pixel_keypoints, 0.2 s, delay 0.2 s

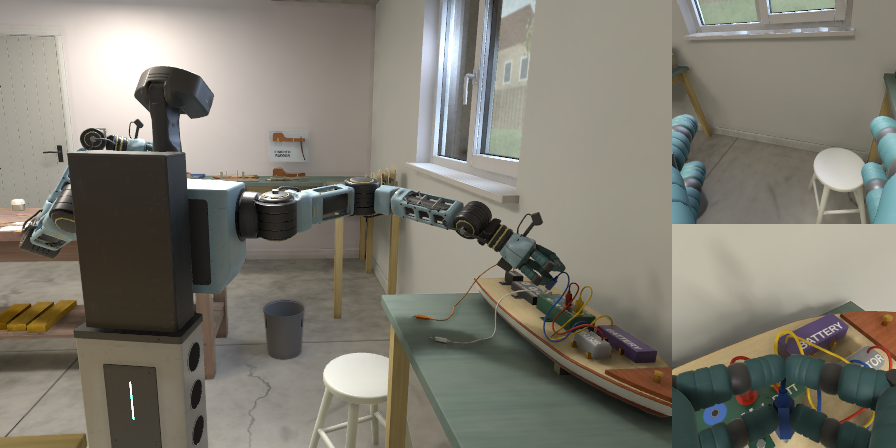R 477 116 937, 76 56 -31, -47 15 -87, 0, tips 19 -6 109, 19 7 109, -19 11 110, -19 -11 110. L -509 -208 1386, 87 15 47, 41 30 -86, 112, tips 19 66 131, 19 -66 131, -19 -66 131, -19 66 131. Camera 476, 2 -98 -22

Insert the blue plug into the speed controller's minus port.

R673549532730570536730575536t500502499i500498499m500496498r500504498 L296386500339405500335394500
